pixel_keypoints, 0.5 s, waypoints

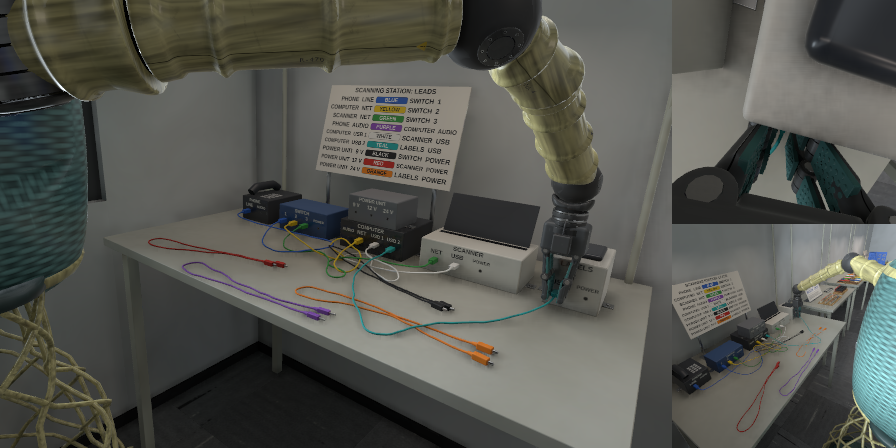R 459 138 900, -4 96 27, 79 20 -58, 16. Base. Camera 1188, 4 -96 -27

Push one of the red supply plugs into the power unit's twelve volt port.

R728510497703587503732599490 B500500500
